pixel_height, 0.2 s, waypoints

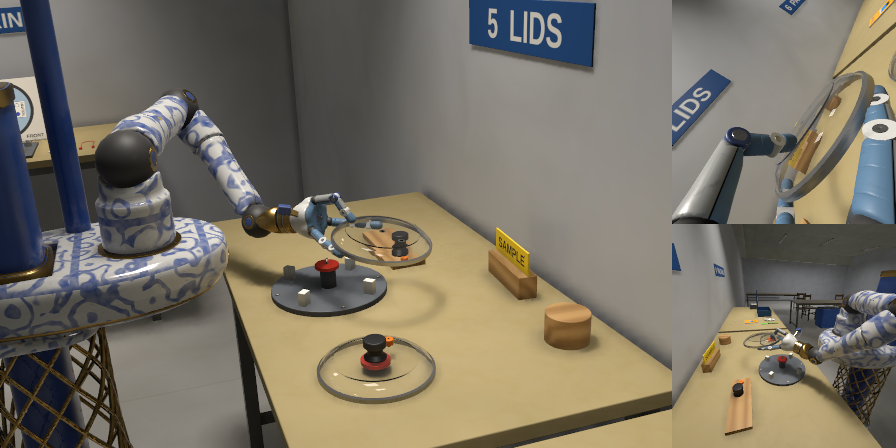R 8 486 1412, 85 -16 -50, 14 99 -8, 114, tips 0 8 129, 81 50 141, -78 49 142. Base. Camera 667, -2 33 94, 100 7 0

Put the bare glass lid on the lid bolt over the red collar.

R314212174498507496497t500514482i496487505m503488505 B500500500
